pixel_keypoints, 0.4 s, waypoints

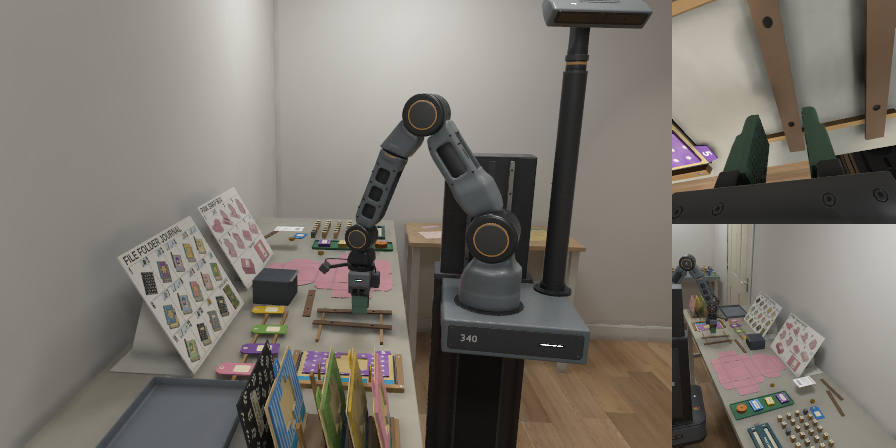R 64 214 1372, -1 98 22, 17 -22 96, 33. Base. Camera 581, 1 -97 -22

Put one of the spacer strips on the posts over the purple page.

R523580509521650509524638509
